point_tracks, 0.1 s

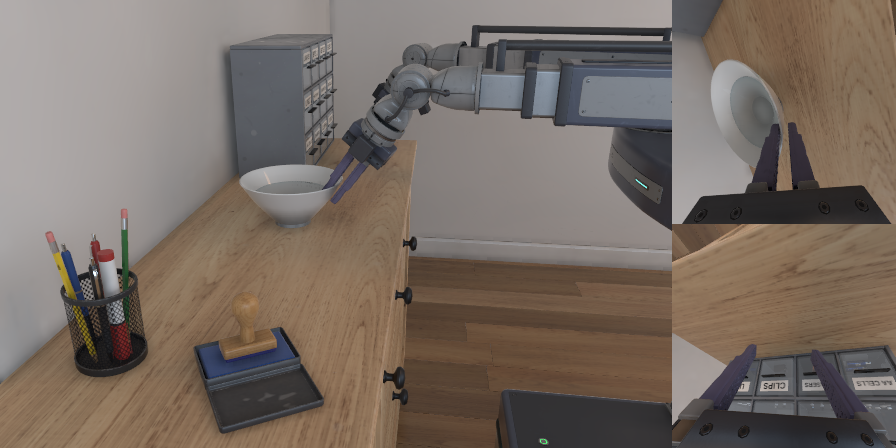R 75 -225 1478, -48 66 57, -51 32 -80, 80. L -6 -56 1039, -53 67 52, 75 66 -9, 12. Camera 398, -1 -93 -36
0: (390.2, 96.9, 1.410)
1: (373.7, 130.3, 1.518)
2: (355.3, 138.1, 1.438)
10: (369.5, 141.5, 0.977)
11: (338.2, 197.3, 1.038)
12: (325.0, 185.7, 1.041)

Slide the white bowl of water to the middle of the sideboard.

0: (390.2, 96.8, 1.410)
1: (373.7, 130.3, 1.519)
2: (355.3, 138.1, 1.439)
10: (369.4, 141.4, 0.977)
11: (346.5, 204.6, 1.037)
12: (316.5, 178.2, 1.043)
